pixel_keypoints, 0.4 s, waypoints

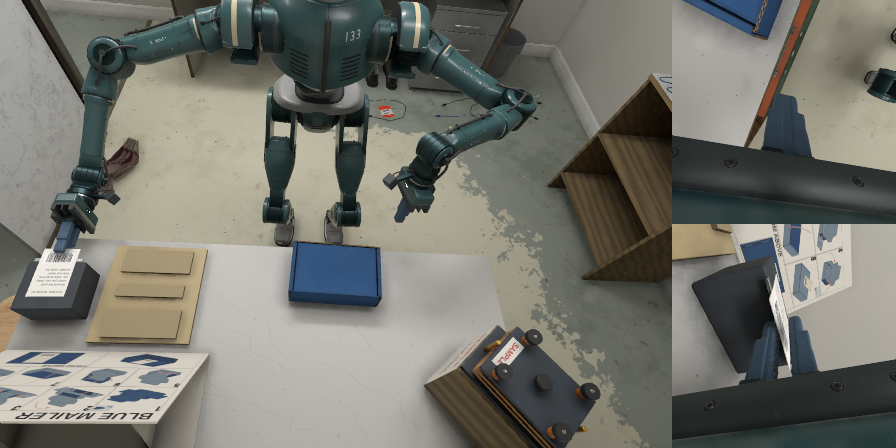R -619 58 844, 6 85 -52, 10 -53 -84, 12. L 161 -18 940, -23 67 71, -19 -74 64, 0. Base. Camera 1687, 10 -52 -85

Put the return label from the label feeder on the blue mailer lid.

R244475497230544491226537503 L581435500 B500500500
